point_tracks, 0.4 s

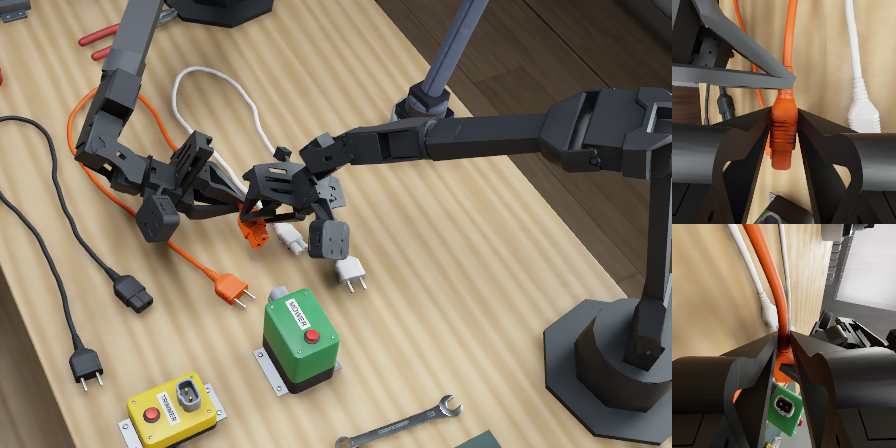R -133 -27 1232, 82 31 47, 54 -67 -50, 11. L -112 -7 1218, -67 43 61, 70 8 71, 19. Camera 1039, 10 -61 -79
0: (155.3, 172.8, 1.176)
1: (231.1, 210.6, 1.240)
2: (242.1, 195.1, 1.224)
10: (309.9, 176.2, 1.146)
11: (262.7, 219.0, 1.232)
12: (240.2, 216.6, 1.204)

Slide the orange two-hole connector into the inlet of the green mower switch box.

0: (155.2, 172.6, 1.175)
1: (225.9, 217.6, 1.246)
2: (247.4, 187.5, 1.216)
10: (309.9, 176.2, 1.146)
11: (261.4, 218.9, 1.231)
12: (241.6, 216.8, 1.206)
